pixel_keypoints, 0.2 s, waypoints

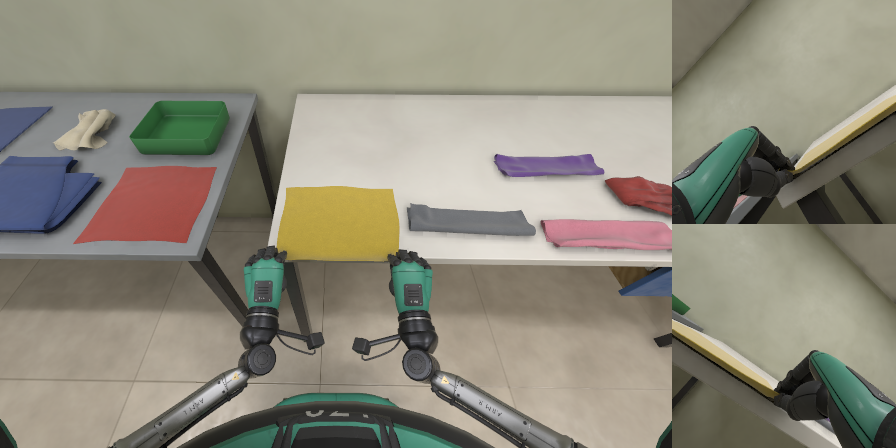R 129 79 623, -1 -33 95, 0 -95 -33, 0, tips 16 42 125, 22 49 125, 5 44 124, -13 47 122, -28 49 109. L -124 73 630, -1 -34 94, 1 94 34, 0, tips 14 -43 124, 22 -50 126, 3 -47 125, -13 -47 122, -28 -49 109. Base. Head 0 49. Camera 1358, 0 -61 -79

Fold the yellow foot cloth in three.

R571573472556550483557537487t505539477i496477488m501491495r500501500l500500500 L431565476444544486443531490t507464478i497524488m502511494r500500500l500500500 B500500500
